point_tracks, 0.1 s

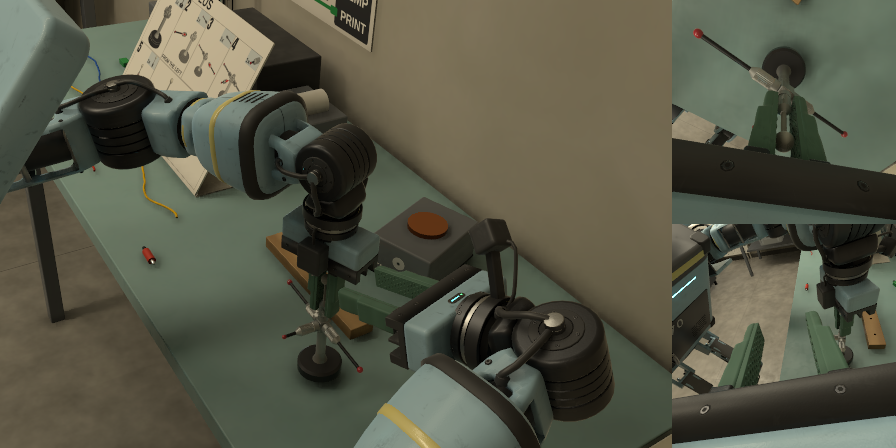R 32 63 750, -70 -21 69, 71 -37 60, 40. L -14 100 991, -7 81 58, 81 38 -43, 13. Base. Camera 779, 8 -81 -58
0: (470.3, 326.0, 0.668)
1: (346.5, 302.4, 0.732)
2: (389.3, 275.7, 0.769)
10: (330.1, 225.1, 0.921)
11: (334.4, 307.1, 0.984)
12: (313.5, 296.1, 0.998)
base: (0.000, 0.000, 0.000)

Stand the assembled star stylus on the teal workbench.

0: (470.0, 325.9, 0.668)
1: (346.3, 302.3, 0.732)
2: (389.1, 275.6, 0.768)
10: (329.1, 233.8, 0.927)
11: (329.4, 312.9, 0.993)
12: (316.5, 306.0, 1.001)
